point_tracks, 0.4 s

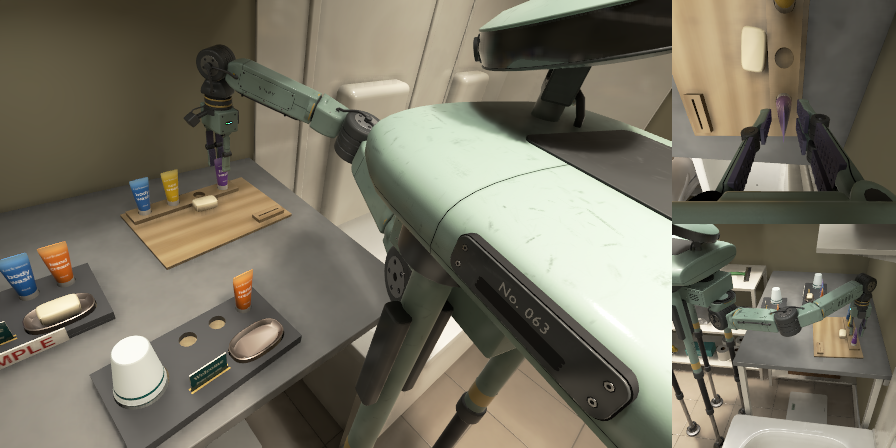R -303 -165 960, -14 80 58, -72 -49 50, 32. Base. Camera 1408, 14 -80 -58
0: (218.2, 116.1, 0.890)
1: (225.8, 164.4, 0.947)
2: (214.7, 156.4, 0.973)
base: (0.000, 0.000, 0.000)

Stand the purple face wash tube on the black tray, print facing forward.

0: (218.0, 120.5, 0.896)
1: (225.9, 168.1, 0.953)
2: (214.8, 160.0, 0.979)
